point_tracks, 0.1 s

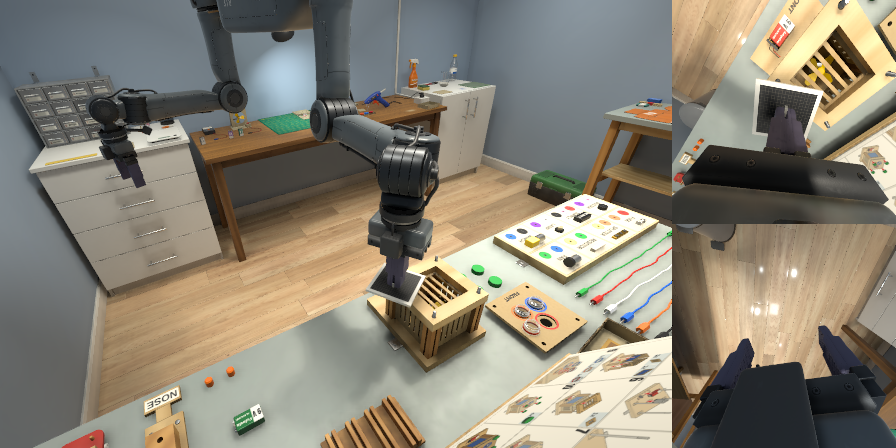R -631 -141 998, 5 84 54, -76 -32 57, 94. L 110 96 582, 4 84 54, 86 24 -45, 3. Base. Camera 565, -5 -84 -54
0: (115.4, 139.9, 0.933)
1: (139.4, 182.2, 0.966)
2: (124.7, 173.4, 1.031)
10: (399.7, 220.3, 0.517)
11: (401.4, 278.2, 0.577)
12: (389.6, 274.2, 0.587)
base: (0.000, 0.000, 0.000)

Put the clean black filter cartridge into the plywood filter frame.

0: (115.2, 139.9, 0.933)
1: (139.3, 182.2, 0.966)
2: (124.6, 173.4, 1.030)
10: (429.5, 216.2, 0.527)
11: (426.8, 274.1, 0.585)
12: (418.1, 268.6, 0.599)
